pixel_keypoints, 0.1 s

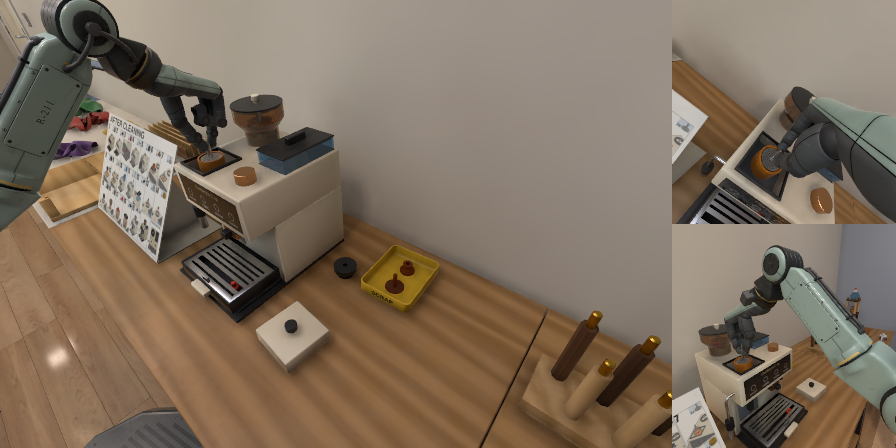R -260 -167 677, 9 76 65, 59 -57 57, 0, tips 19 46 148, 22 68 150, 8 54 76, -13 52 68. Camera 1309, -6 -80 -60

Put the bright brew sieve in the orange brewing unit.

R349287505367382505376375504t502513496i502488495m500500500r500500500
